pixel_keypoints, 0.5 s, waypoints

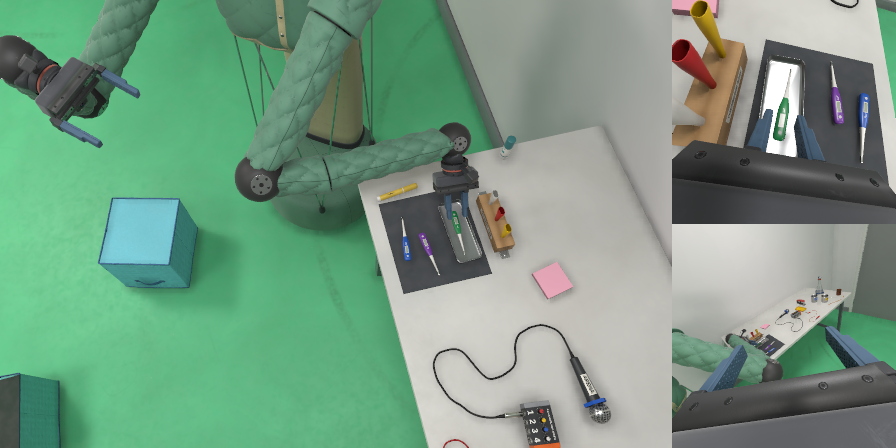R -411 -200 976, 87 48 3, -45 83 -33, 110. L 329 -29 1434, 14 89 43, -99 17 -2, 31. Camera 1377, -5 -38 -92

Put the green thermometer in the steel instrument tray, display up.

R222290500299299500258378500 L623401441608467454638459454
